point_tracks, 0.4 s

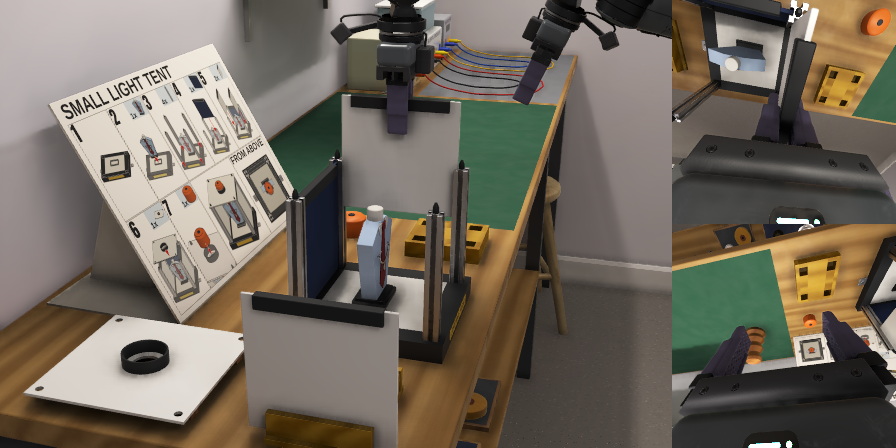R 326 -231 1515, -35 83 43, -29 34 -89, 94. L 94 -148 1303, 1 93 37, 30 -35 89, 17. Base. Camera 606, -1 -93 -36
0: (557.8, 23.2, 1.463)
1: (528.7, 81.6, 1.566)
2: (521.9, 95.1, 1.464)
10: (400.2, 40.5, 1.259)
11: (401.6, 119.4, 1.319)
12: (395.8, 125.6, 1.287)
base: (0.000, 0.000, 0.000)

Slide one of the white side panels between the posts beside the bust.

0: (557.7, 23.3, 1.463)
1: (528.5, 81.7, 1.566)
2: (521.7, 95.2, 1.464)
10: (399.0, 89.4, 1.285)
11: (399.0, 166.2, 1.338)
12: (395.8, 170.2, 1.320)
